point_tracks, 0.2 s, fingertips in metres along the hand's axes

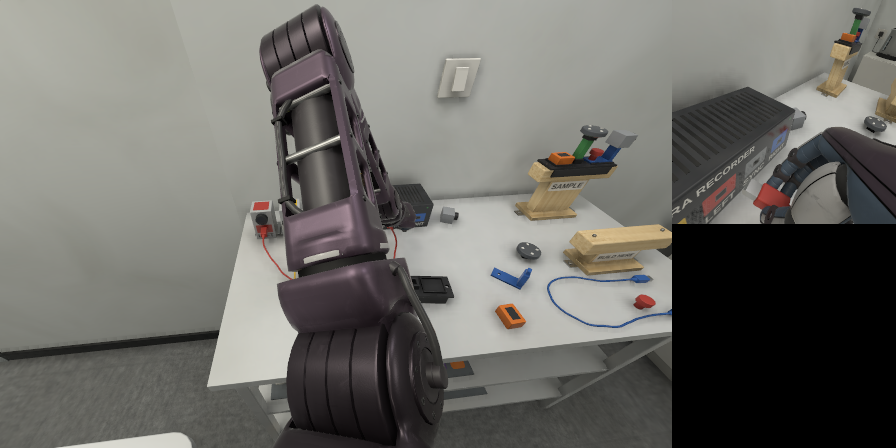R 141 -6 678, -16 37 92, 94 -22 25, 12, tips 13 24 105, 20 48 105, 5 49 105, -8 36 47, -18 35 43. Base. Head -75 41. Camera 528, 0 -75 -66
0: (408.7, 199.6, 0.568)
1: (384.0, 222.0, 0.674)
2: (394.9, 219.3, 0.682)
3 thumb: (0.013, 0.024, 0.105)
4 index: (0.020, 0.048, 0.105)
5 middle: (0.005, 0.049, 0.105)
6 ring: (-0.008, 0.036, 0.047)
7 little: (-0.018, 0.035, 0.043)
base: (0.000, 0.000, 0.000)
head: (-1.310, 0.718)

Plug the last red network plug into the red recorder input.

0: (401.9, 208.9, 0.593)
1: (379.8, 229.3, 0.698)
2: (386.3, 227.2, 0.704)
3 thumb: (0.015, 0.040, 0.100)
4 index: (0.019, 0.040, 0.103)
5 middle: (0.004, 0.043, 0.103)
6 ring: (-0.008, 0.035, 0.047)
